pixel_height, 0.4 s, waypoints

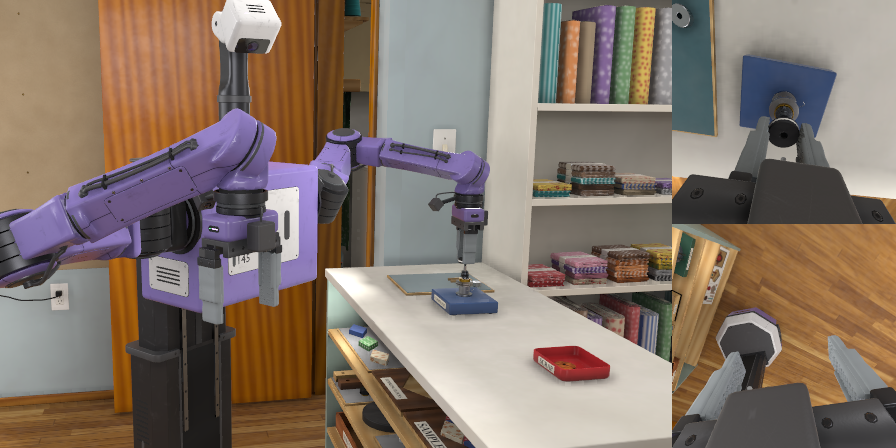R -120 274 952, 0 100 0, -61 0 -80, 94. L 317 380 1756, 0 100 0, 17 0 -98, 33. Base. Camera 506, 0 17 99, 100 -1 0

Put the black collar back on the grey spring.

R241303232 L465263108500537500491 B500500500
